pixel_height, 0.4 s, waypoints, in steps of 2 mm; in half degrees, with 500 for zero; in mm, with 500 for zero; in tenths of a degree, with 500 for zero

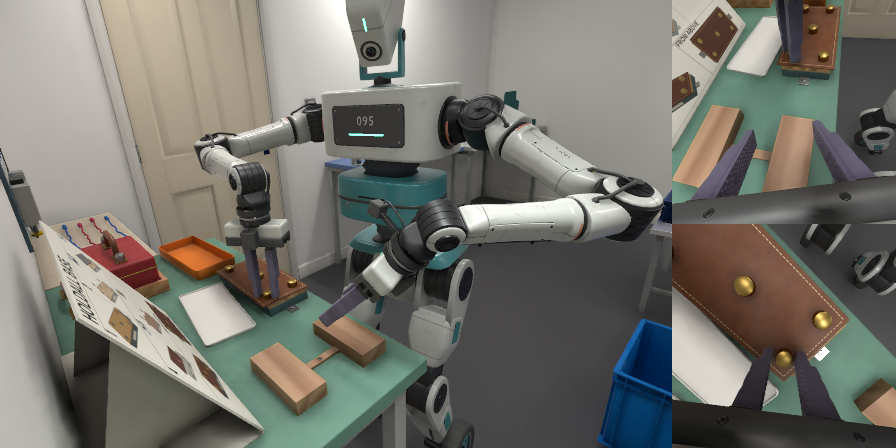R -186 415 722, 0 100 0, 97 -1 -24, 31. L -20 379 588, -61 71 35, 49 0 87, 76. Base. Camera 1281, -2 34 94, 100 7 0

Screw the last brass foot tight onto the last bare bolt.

R265290433500442500484 L338305451 B500500500
